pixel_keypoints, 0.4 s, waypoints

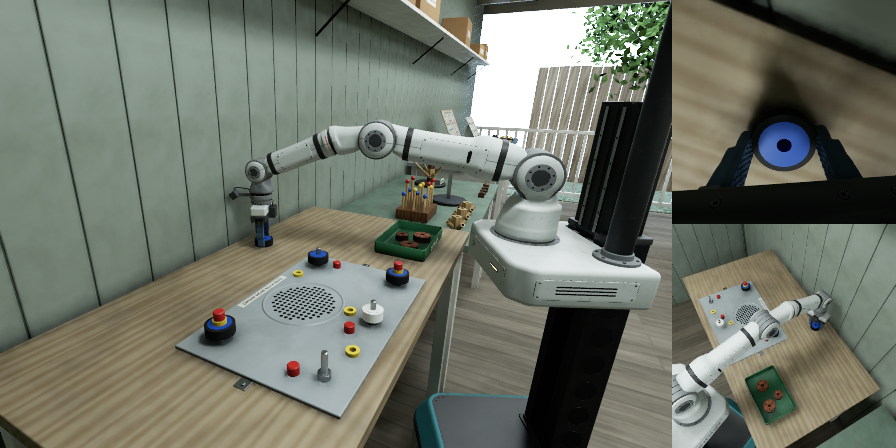R -233 48 1197, -1 94 33, 4 -33 94, 58. Base. Camera 448, 2 -95 -32

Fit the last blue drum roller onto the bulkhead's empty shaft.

R425462496424522502429511491 B500500500
